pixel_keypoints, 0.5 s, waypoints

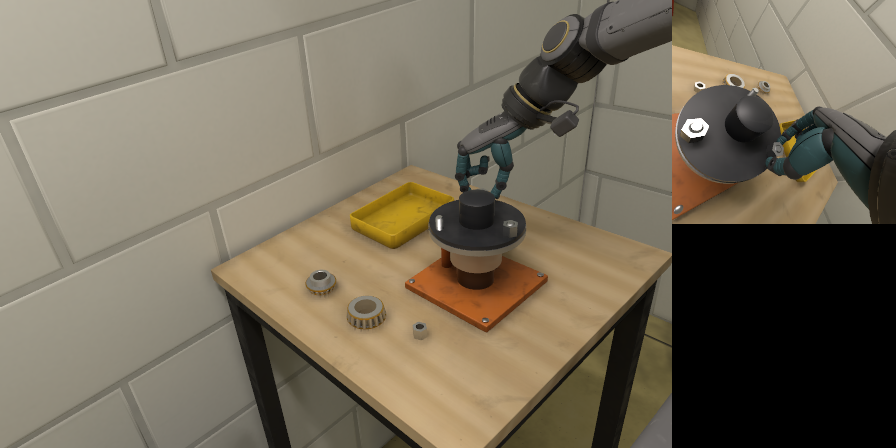R 205 -47 767, 12 85 51, -95 -5 32, 12, tips 14 21 104, 14 56 105, 5 37 55. Base. Camera 504, -12 -85 -51

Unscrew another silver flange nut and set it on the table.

R647327497653456485637441510t499500500i499501500m500500506 B500500500
